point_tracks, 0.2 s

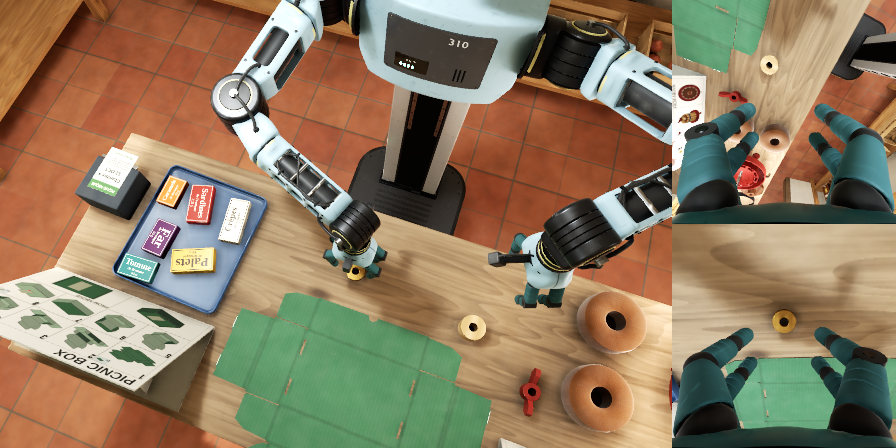R 41 79 1032, 4 34 94, 94 31 -15, 63, tips 19 -39 131, 19 40 131, -19 40 131, -19 -40 131. L 323 88 804, 8 34 94, -1 -94 35, 61, tips 19 39 131, 19 -37 132, -19 -37 132, -19 37 132. Base. Camera 1960, -3 -34 -94
0: (354.0, 242.5, 0.919)
1: (336.1, 253.4, 1.038)
2: (372.4, 265.9, 1.025)
3: (0.019, -0.039, 0.131)
4: (0.019, 0.040, 0.131)
5: (-0.019, 0.040, 0.131)
6: (-0.019, -0.040, 0.131)
10: (552.5, 255.1, 0.692)
11: (524.3, 252.2, 0.818)
12: (531.3, 299.2, 0.790)
13: (0.019, 0.039, 0.131)
14: (0.019, -0.037, 0.132)
15: (-0.019, -0.037, 0.132)
16: (-0.019, 0.037, 0.132)
base: (0.000, 0.000, 0.000)

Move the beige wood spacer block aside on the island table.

0: (353.9, 243.9, 0.927)
1: (338.1, 255.2, 1.045)
2: (370.2, 266.3, 1.034)
3: (0.019, -0.033, 0.131)
4: (0.019, 0.031, 0.131)
5: (-0.019, 0.031, 0.131)
6: (-0.019, -0.032, 0.131)
10: (534.1, 271.8, 0.740)
11: (522.2, 267.1, 0.865)
12: (503.3, 312.2, 0.839)
13: (0.019, 0.044, 0.131)
14: (0.019, -0.044, 0.131)
15: (-0.019, -0.044, 0.131)
16: (-0.019, 0.044, 0.131)
